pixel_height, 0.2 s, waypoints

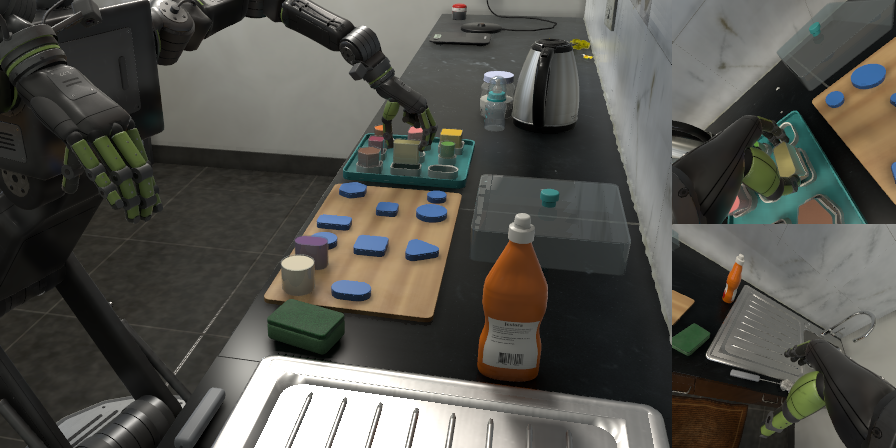R -246 311 737, 0 100 0, 87 0 -50, 96, tips 15 -12 123, 21 106 124, 4 106 125, -13 107 122, -28 104 102. L 140 528 1496, 0 100 1, -97 0 24, 50, tips 15 -15 124, 23 -80 125, 6 -81 125, -10 -42 56, -22 -42 51. Base. Camera 602, -1 43 90, 100 1 0

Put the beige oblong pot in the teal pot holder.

R108192290500500500500t500500500 L405144069500500501486t501479496i499511499m500512498r500500501l501501501 B500500500
